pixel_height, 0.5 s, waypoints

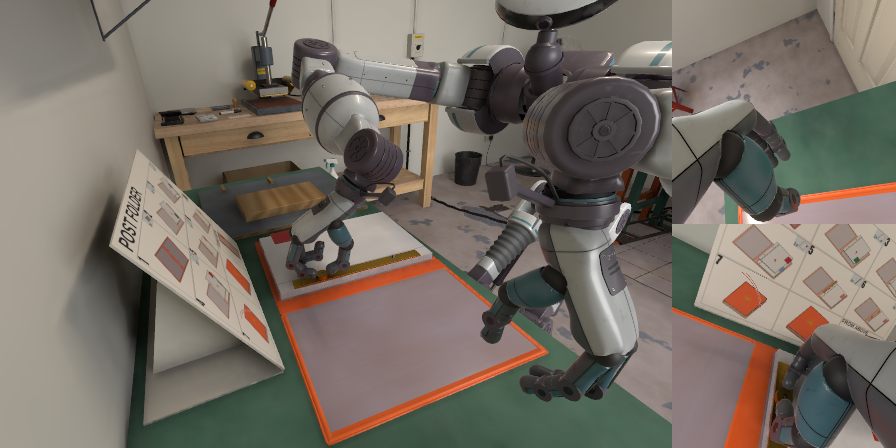R -50 408 570, 1 100 -2, -99 1 -14, 7, tips 24 37 133, 27 75 136, 9 55 86. L 191 325 285, -32 90 30, -55 -44 71, 41, tips 22 -28 153, 30 -88 154, 6 -89 154. Base. Camera 434, -2 46 89, 100 5 0

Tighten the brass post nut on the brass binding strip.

R322275022502625499493t502508497i501490496m500500497 L515353109t500500500i500500500m500500500 B500500500
